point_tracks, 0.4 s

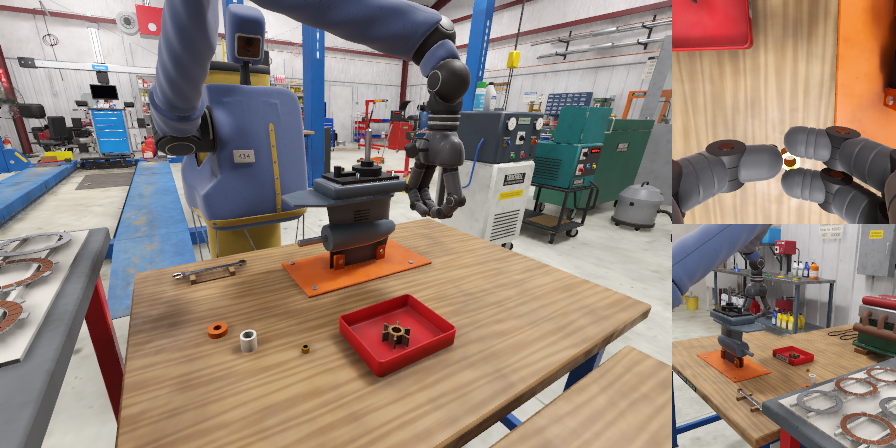R 207 -19 670, -1 94 34, -40 -32 86, 0, tips 0 -13 158, 15 9 160, -15 9 160. Camera 384, 2 -94 -33
0: (437.6, 158.3, 0.629)
1: (433.7, 215.8, 0.662)
2: (427.5, 213.1, 0.679)
3: (0.000, -0.013, 0.158)
4: (0.015, 0.009, 0.160)
5: (-0.015, 0.009, 0.160)

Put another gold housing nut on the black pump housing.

0: (423.5, 116.9, 0.651)
1: (417.9, 174.5, 0.682)
2: (416.4, 172.9, 0.701)
3: (0.000, -0.011, 0.158)
4: (0.015, 0.008, 0.159)
5: (-0.015, 0.008, 0.159)
